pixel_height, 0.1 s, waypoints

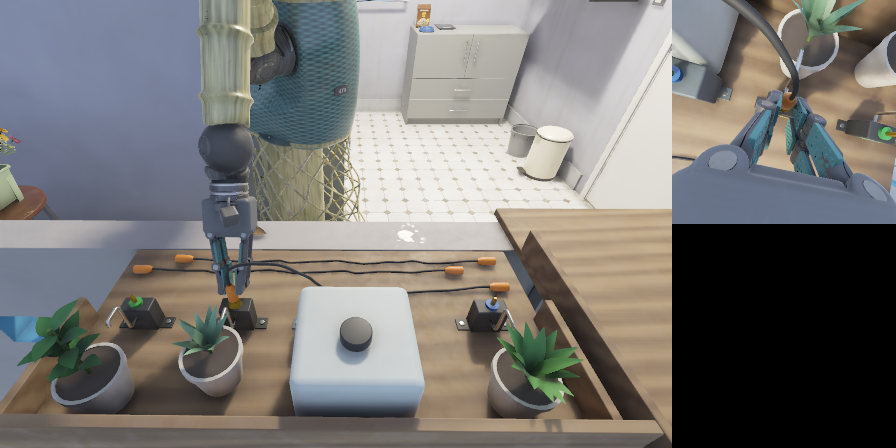R -183 457 398, -1 87 -50, -100 0 1, 17. Camera 559, 0 64 77, 100 0 0

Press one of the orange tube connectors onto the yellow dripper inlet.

R234283091501500500483
